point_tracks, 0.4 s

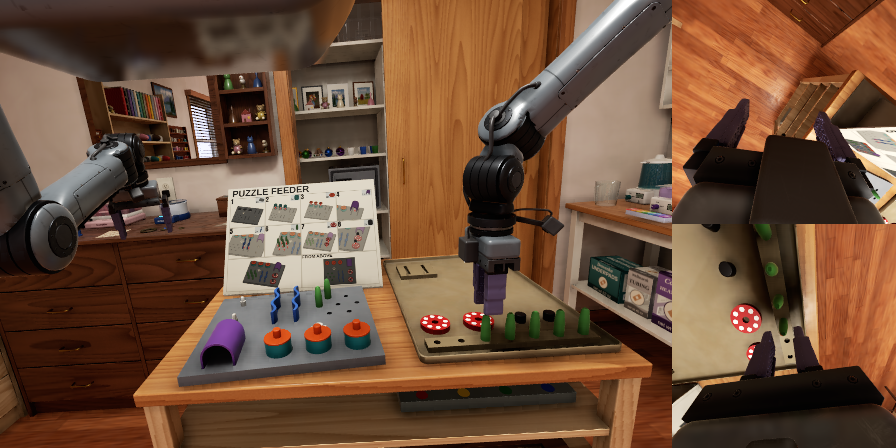R 257 132 549, 7 97 23, 0 23 -97, 28. L -484 14 829, -3 87 49, 92 -16 35, 94. Base. Camera 361, -8 -97 -23
0: (489.5, 232.4, 0.521)
1: (480.7, 294.3, 0.572)
2: (493.7, 307.7, 0.525)
10: (133.1, 185.0, 0.770)
11: (170.3, 225.0, 0.849)
12: (120.0, 232.4, 0.809)
base: (0.000, 0.000, 0.000)

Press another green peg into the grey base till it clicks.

0: (488.2, 255.1, 0.531)
1: (479.7, 314.0, 0.582)
2: (492.3, 328.8, 0.535)
10: (132.9, 185.0, 0.770)
11: (170.2, 224.9, 0.849)
12: (119.9, 232.4, 0.809)
